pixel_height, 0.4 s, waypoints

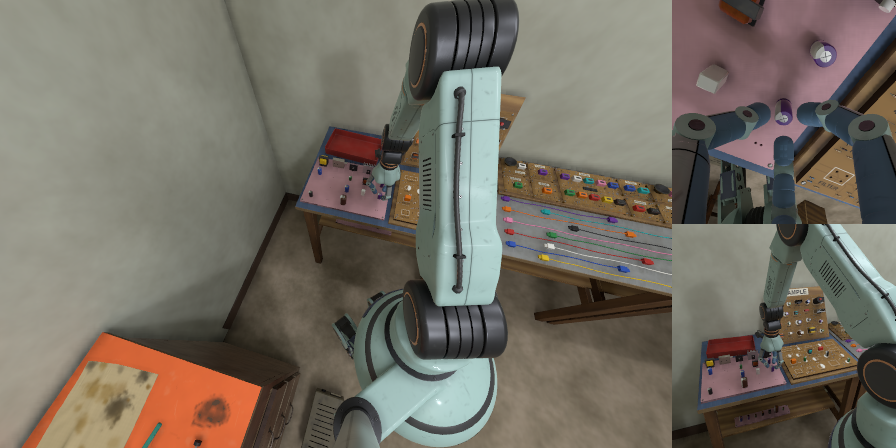R 172 690 521, 0 100 0, 96 0 -27, 26, tips 0 -21 146, 18 10 146, -18 10 147. Base. Head -32 61. Camera 728, 0 87 48, 100 0 0

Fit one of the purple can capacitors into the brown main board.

R379194016500500500499i500500500m500500500 E500499
